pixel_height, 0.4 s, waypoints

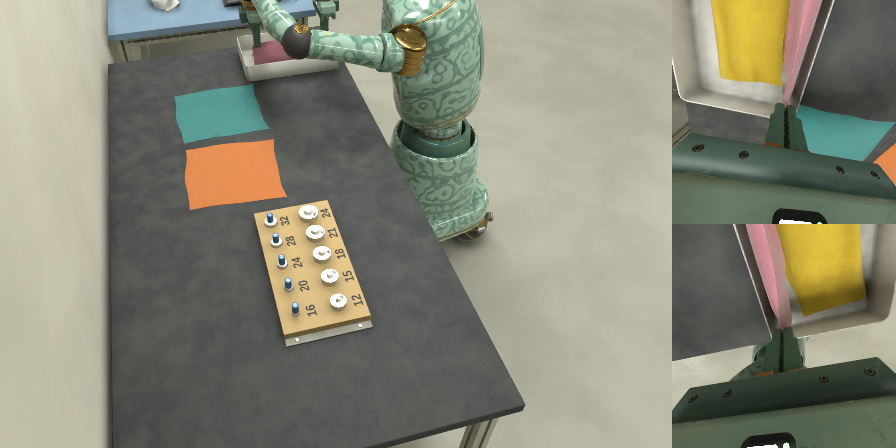R -35 957 1776, 0 100 0, -26 0 97, 2. L -247 957 1718, 1 100 0, 27 0 -96, 3. Base. Camera 1078, 0 72 69, 100 0 0

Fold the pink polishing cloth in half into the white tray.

R322037094500500500498 L256046093500500500503 B500500500
